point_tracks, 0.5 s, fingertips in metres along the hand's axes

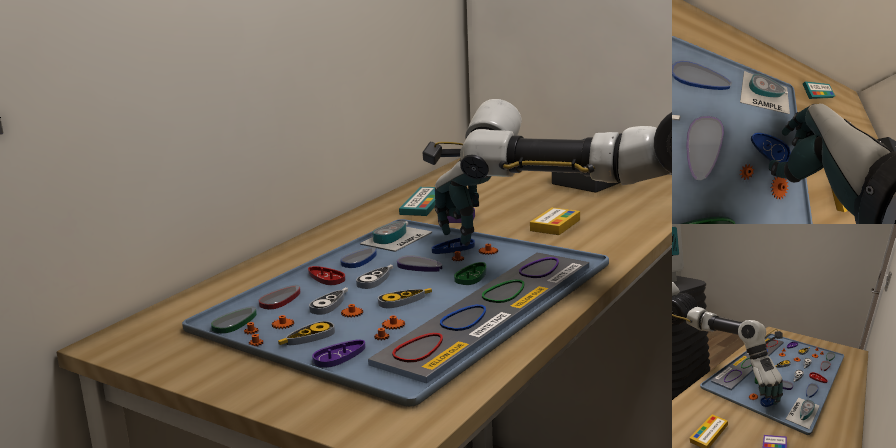R 204 14 1551, 8 95 31, -40 -25 88, 29, tips 15 16 124, 15 77 125, 6 44 74, -10 40 66, -22 39 59. Base. Camera 546, -8 -95 -31
0: (451.8, 162.8, 1.515)
1: (462.2, 234.8, 1.530)
2: (447.2, 227.4, 1.573)
3 thumb: (0.015, 0.016, 0.124)
4 index: (0.015, 0.077, 0.125)
5 middle: (0.006, 0.044, 0.074)
6 ring: (-0.010, 0.040, 0.066)
7 little: (-0.022, 0.039, 0.059)
base: (0.000, 0.000, 0.000)

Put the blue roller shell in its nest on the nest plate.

0: (452.7, 172.5, 1.520)
1: (462.9, 244.1, 1.535)
2: (448.0, 236.4, 1.578)
7 little: (-0.021, 0.040, 0.060)
